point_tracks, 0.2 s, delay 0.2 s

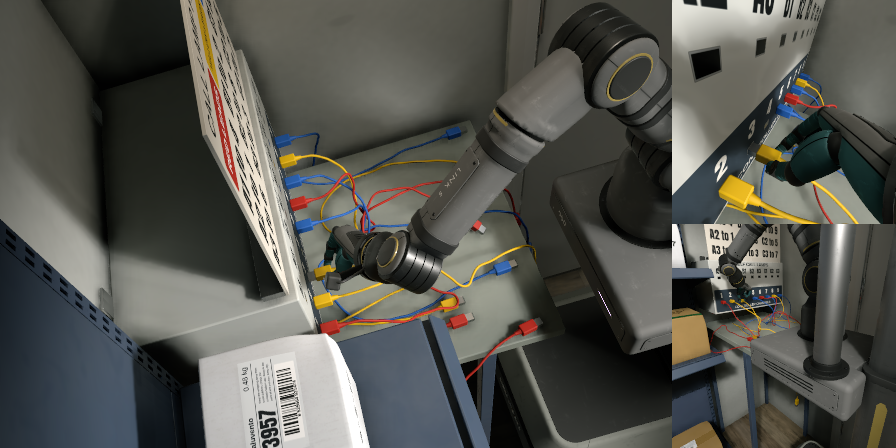R -9 67 1025, -35 57 74, -19 -82 54, 4, tips 12 28 104, 13 51 106, 6 38 53. Base. Camera 1883, -17 -52 -84
0: (359.7, 221.5, 0.936)
1: (330.7, 274.8, 1.018)
2: (327.6, 261.1, 1.032)
3: (0.012, 0.028, 0.104)
4: (0.013, 0.051, 0.106)
5: (0.006, 0.038, 0.053)
base: (0.000, 0.000, 0.000)

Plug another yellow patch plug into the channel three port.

0: (356.0, 222.2, 0.936)
1: (326.8, 274.4, 1.019)
2: (324.3, 262.9, 1.030)
3: (0.014, 0.041, 0.100)
4: (0.015, 0.036, 0.100)
5: (0.006, 0.037, 0.053)
